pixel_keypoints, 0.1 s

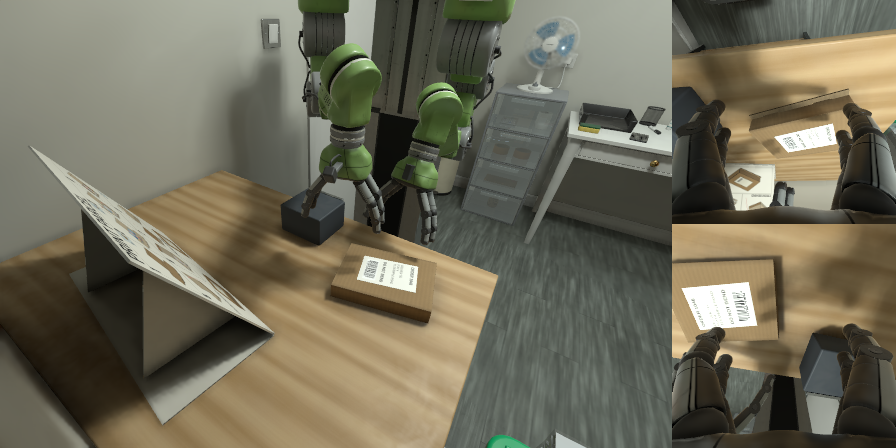R 14 -19 628, -4 82 57, -94 -21 25, 126, tips 18 -74 146, 18 74 146, -18 74 147, -18 -74 146. L 140 -1 702, -26 91 31, 76 39 -52, 126, tips 18 74 147, 18 -74 146, -18 -74 147, -18 74 147. Base. Camera 468, 3 -82 -56

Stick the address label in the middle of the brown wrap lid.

done
